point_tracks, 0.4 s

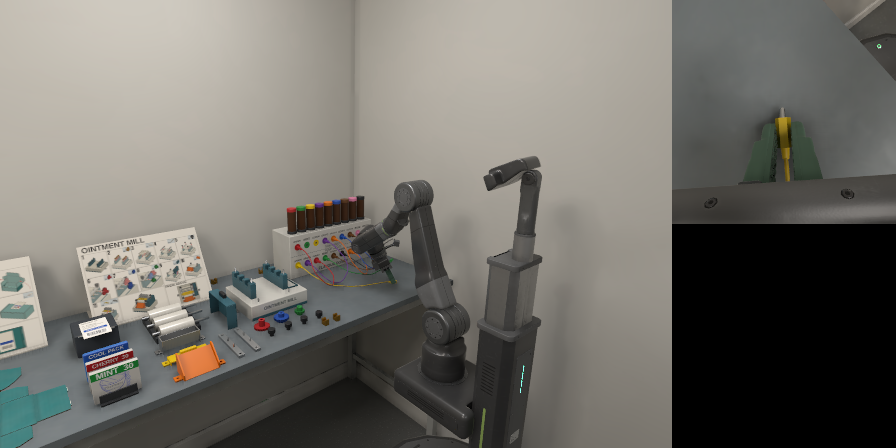R 240 237 1762, 46 85 27, 7 27 -96, 12. Base. Camera 732, -1 -96 -27
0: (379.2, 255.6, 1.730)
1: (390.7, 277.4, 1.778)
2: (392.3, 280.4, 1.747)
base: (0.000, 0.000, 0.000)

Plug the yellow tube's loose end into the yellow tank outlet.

0: (374.4, 245.4, 1.711)
1: (384.5, 267.0, 1.767)
2: (386.7, 268.6, 1.749)
